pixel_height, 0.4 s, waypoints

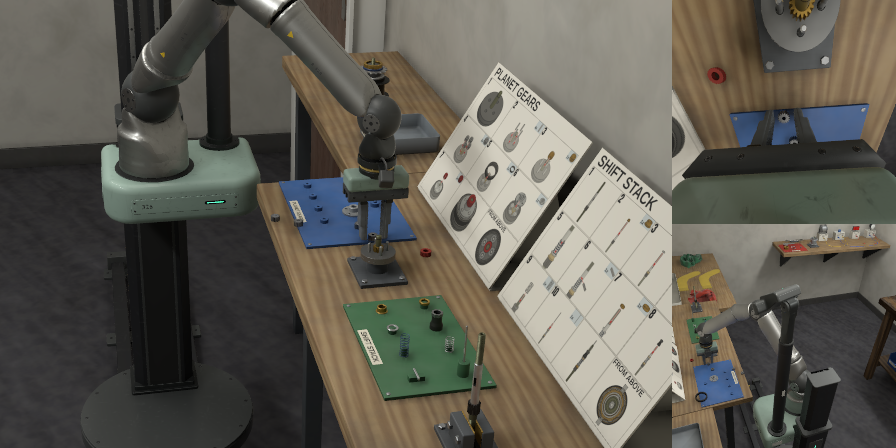R 94 847 1647, 0 100 0, -97 0 -23, 28. Base. Camera 865, 1 45 89, 100 -3 0

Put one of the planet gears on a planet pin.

R373230019501501500472 B500500500
